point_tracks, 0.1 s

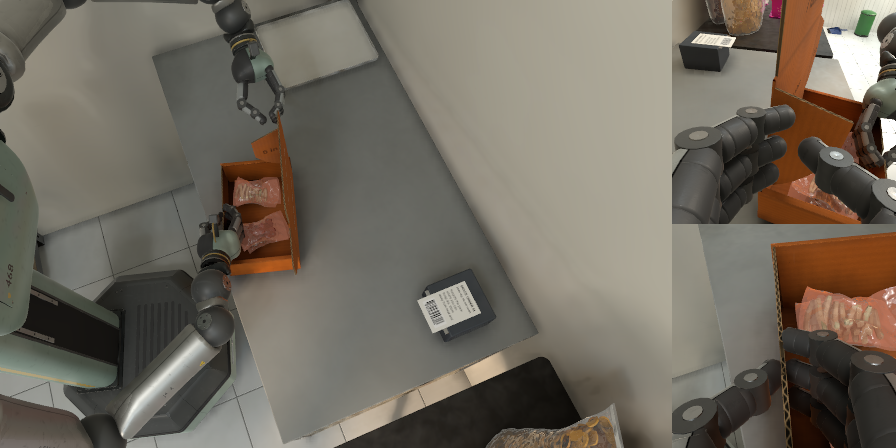R -258 -15 1199, -6 -61 79, 100 -7 2, 0, tips 0 -7 144, 23 7 146, 0 7 146, -23 6 146. L -143 -236 1121, 35 94 -4, -93 34 -16, 7, tips 0 19 143, 23 -2 145, 0 -6 145, -23 -10 146. Base. Camera 1929, 0 -37 -93
0: (217.1, 250.3, 1.104)
1: (219.0, 216.8, 1.199)
2: (227.6, 216.2, 1.199)
3: (0.000, -0.007, 0.144)
4: (0.023, 0.007, 0.146)
5: (0.000, 0.007, 0.146)
6: (-0.023, 0.006, 0.146)
10: (249.9, 62.4, 1.125)
11: (263.0, 115.7, 1.118)
12: (274.8, 111.9, 1.123)
13: (0.000, 0.019, 0.143)
14: (0.023, -0.002, 0.145)
15: (0.000, -0.006, 0.145)
16: (-0.023, -0.010, 0.146)
base: (0.000, 0.000, 0.000)

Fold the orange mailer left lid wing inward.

0: (218.0, 253.3, 1.117)
1: (219.4, 219.8, 1.212)
2: (227.9, 219.3, 1.212)
3: (0.000, 0.022, 0.124)
4: (0.023, -0.010, 0.137)
5: (0.000, -0.011, 0.138)
6: (-0.023, -0.011, 0.138)
10: (246.8, 51.3, 1.126)
11: (254.5, 106.1, 1.118)
12: (276.8, 99.1, 1.126)
13: (0.000, 0.029, 0.144)
14: (0.023, -0.021, 0.146)
15: (0.000, -0.022, 0.146)
16: (-0.023, -0.023, 0.146)
